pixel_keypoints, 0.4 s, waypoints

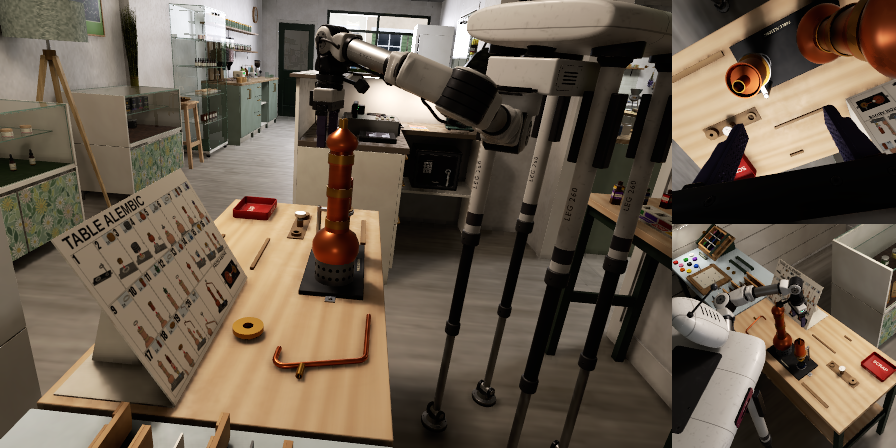R -23 -208 1069, -7 94 35, -27 32 -91, 80. Base. Camera 511, 6 -93 -35

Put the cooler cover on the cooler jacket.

R493297500494369500484377500 B558569441
